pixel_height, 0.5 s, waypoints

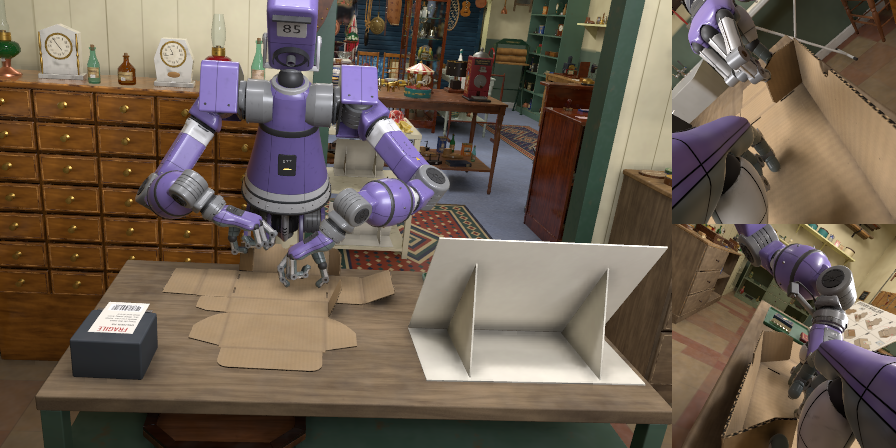R -153 569 1359, 30 95 3, 95 -30 -12, 25, tips 17 19 106, 16 74 108, 6 43 74, -10 40 66. L -36 622 1307, 1 99 -11, 99 0 11, 39, tips 15 -9 115, 15 -84 116, 6 -44 75, -10 -40 66. Base. Camera 630, 2 33 94, 100 -7 0

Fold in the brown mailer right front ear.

R257250063498495504499t500500500i500500500m500501500r500500500 L302287003501500499501t499499500i501497502m501500500r501500500 B500500500
